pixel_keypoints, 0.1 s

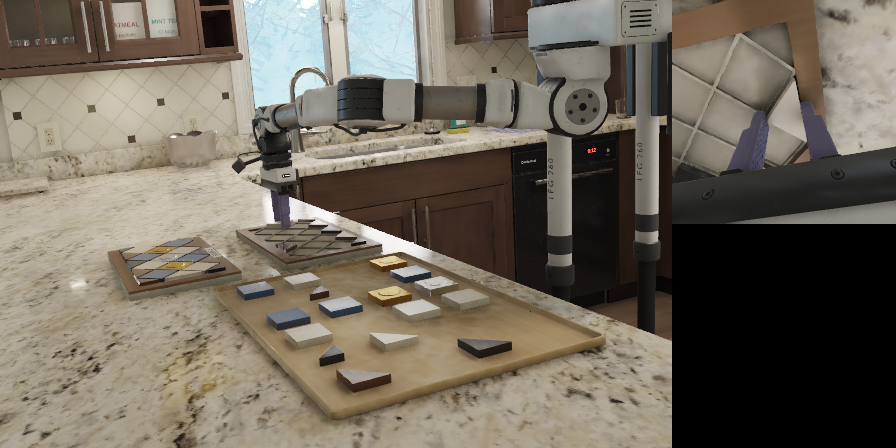R -121 -9 1612, 8 98 20, -41 -15 90, 34. Base. Camera 348, -9 -97 -21

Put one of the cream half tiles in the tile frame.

R440415500451496496441490504
